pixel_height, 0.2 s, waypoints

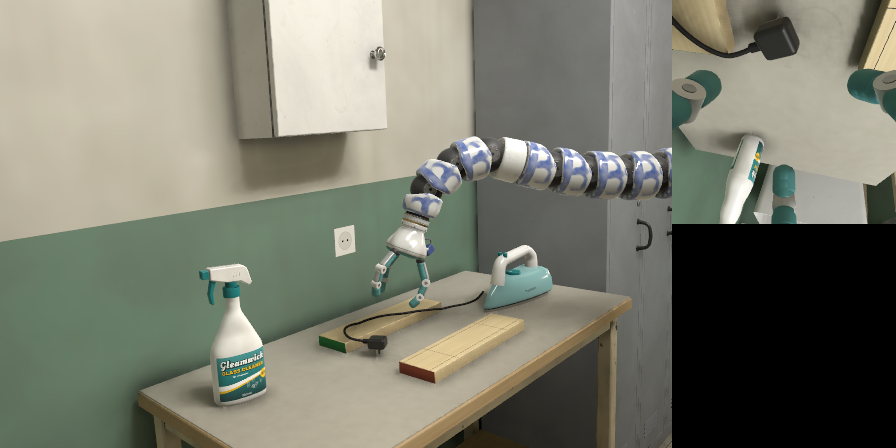R 99 370 1262, -38 92 -12, 30 0 -95, 89, tips 0 -52 146, 46 26 147, -45 26 147. Camera 517, -1 16 99, 100 6 0

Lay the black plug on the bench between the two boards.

done
